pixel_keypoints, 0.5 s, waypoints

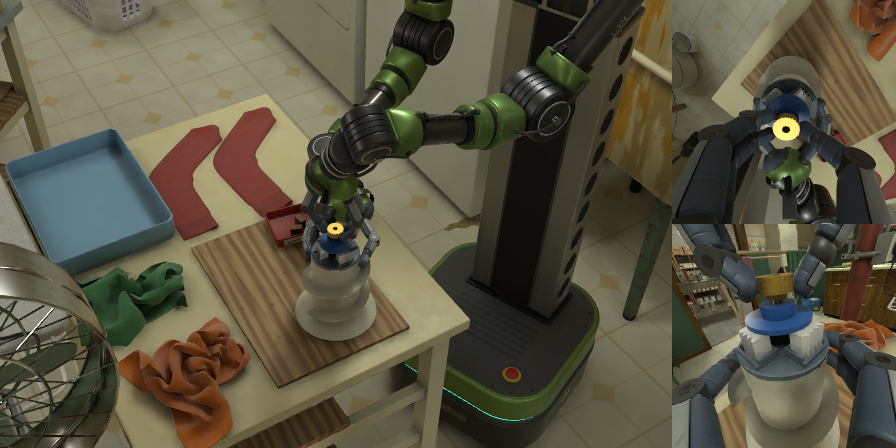R 0 57 1597, -23 79 -57, -97 -16 17, 81, tips 0 -50 145, 12 48 147, -12 49 146. L 1 7 1543, 8 71 70, -94 -17 28, 23, tips 0 23 145, 12 -18 146, -12 -16 146. Base. Camera 1309, 0 -72 -70

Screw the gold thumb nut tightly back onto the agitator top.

R514470501522553502476541501t500525498i500478499m500479499 L494428500494501500504508500t500490496i500509497m500508497
